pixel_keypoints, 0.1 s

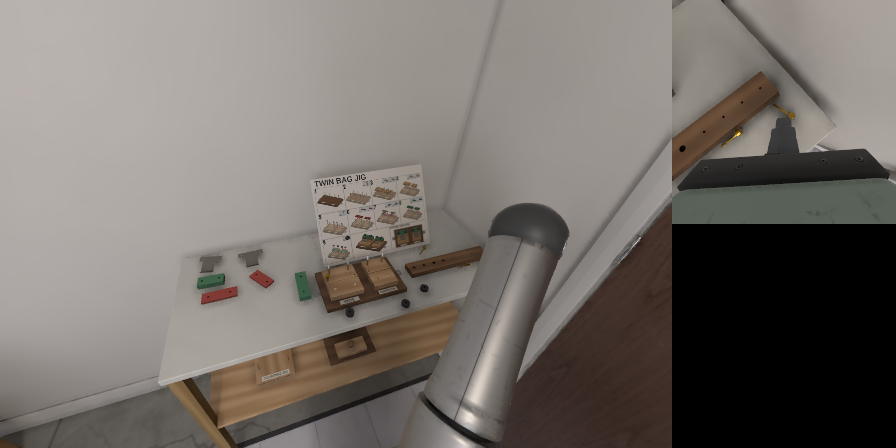R 535 127 903, 14 36 92, 96 19 -22, 0. Base. Camera 678, 0 -81 -59

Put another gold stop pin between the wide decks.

R673533509651552503657553506 B500500500
